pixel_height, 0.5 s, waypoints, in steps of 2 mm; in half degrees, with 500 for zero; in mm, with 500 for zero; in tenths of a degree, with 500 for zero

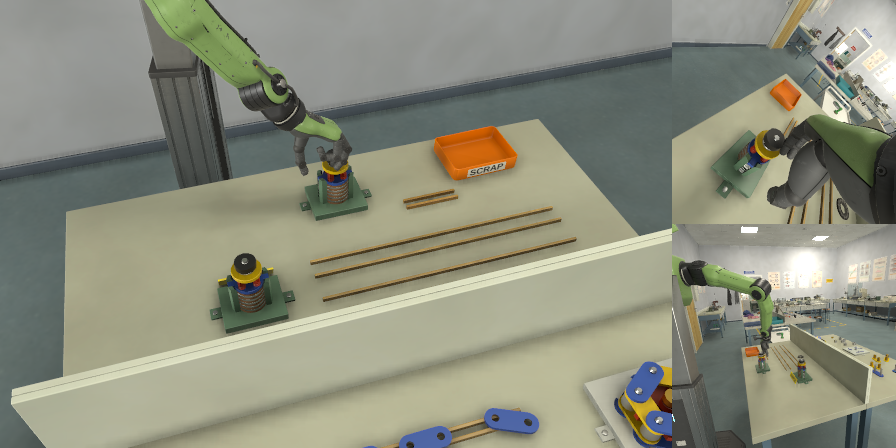R -41 811 942, 0 99 -12, 93 4 36, 50, tips 15 14 125, 21 77 125, 6 79 125, -10 40 66. Base. Camera 1749, -1 72 69, 100 1 0

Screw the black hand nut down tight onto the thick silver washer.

R309151469504498504501t500500500i503502501m500501500r500500500 B500500500
